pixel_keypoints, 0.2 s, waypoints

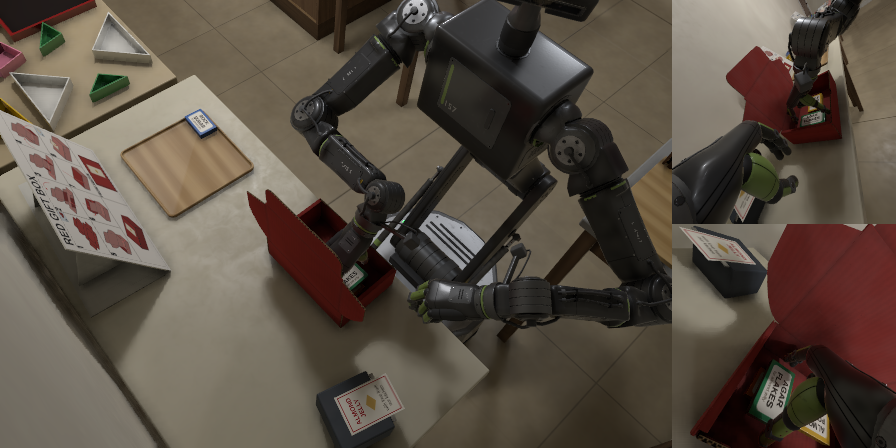R 21 115 1255, -5 52 85, -74 56 -38, 96, tips 15 -12 123, 24 106 124, 6 106 126, -10 41 66, -22 40 59. L 185 165 1105, -22 47 86, 93 36 5, 30, tips 15 -24 124, 23 -69 126, 6 -69 125, -10 -40 66, -22 -39 59. Base. Camera 1171, 5 -52 -85

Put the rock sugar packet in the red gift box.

R512518466t500501500i500500500m500501500r500500500l501499501 L617590500605632500580616500t500500500i500500500m500500501r500500501l500500500
